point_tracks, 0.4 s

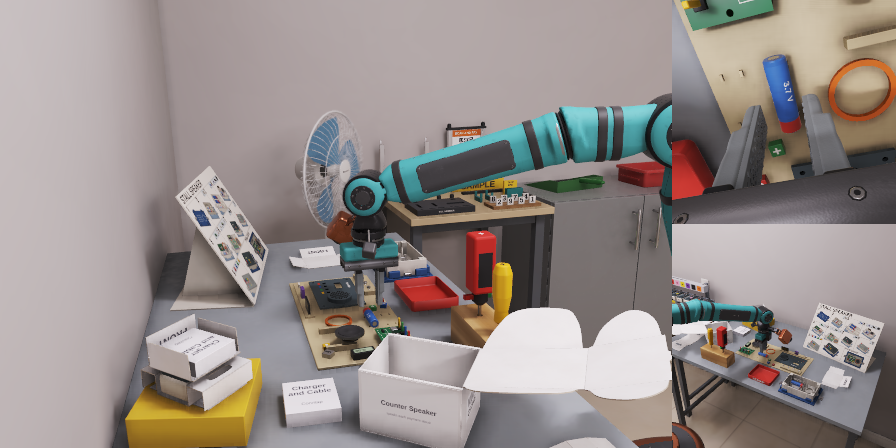R 70 155 1191, 4 97 26, -98 9 -18, 28. Camera 515, -4 -97 -26
0: (367.5, 242.5, 1.160)
1: (380.1, 296.9, 1.195)
2: (357.6, 299.5, 1.186)

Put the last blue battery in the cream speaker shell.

0: (368.2, 257.5, 1.168)
1: (380.7, 311.1, 1.203)
2: (358.4, 313.7, 1.195)
